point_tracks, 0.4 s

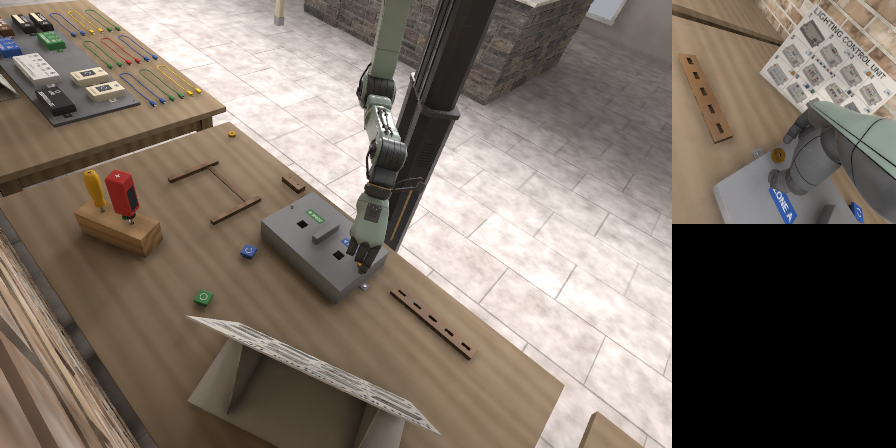R 74 82 984, -16 65 74, -23 70 -67, 31, tips 20 25 148, 20 98 150, 8 52 90, -13 48 79. Base. Camera 835, 17 -69 -71
0: (375.6, 224.4, 0.895)
1: (366.1, 247.6, 1.001)
2: (362.4, 262.9, 0.966)
3: (0.020, 0.025, 0.148)
4: (0.020, 0.098, 0.150)
5: (0.008, 0.052, 0.090)
6: (-0.013, 0.048, 0.079)
base: (0.000, 0.000, 0.000)

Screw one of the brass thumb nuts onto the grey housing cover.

0: (375.8, 223.5, 0.898)
1: (365.1, 251.1, 0.995)
2: (362.2, 263.8, 0.962)
3: (0.020, 0.027, 0.148)
4: (0.020, 0.087, 0.150)
5: (0.008, 0.053, 0.090)
6: (-0.013, 0.048, 0.080)
